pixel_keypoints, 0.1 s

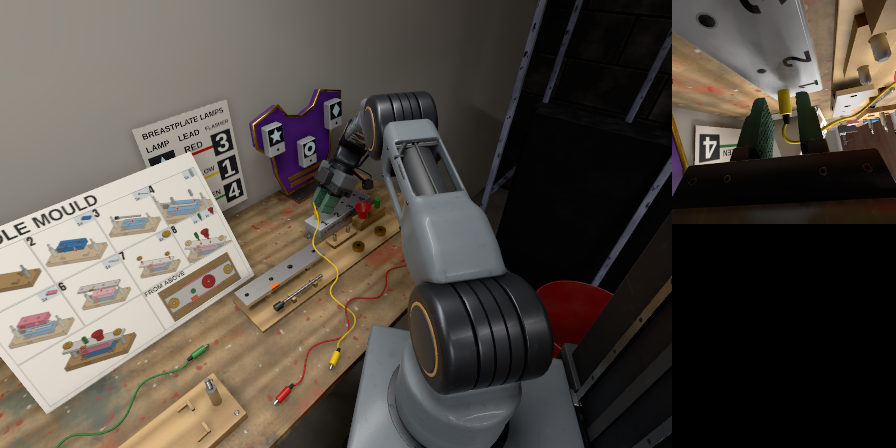R -35 -48 936, -45 86 26, 58 50 -64, 25. Base. Camera 618, -2 -77 -63

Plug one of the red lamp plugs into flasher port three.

R508391477483451482493462480 B500500500
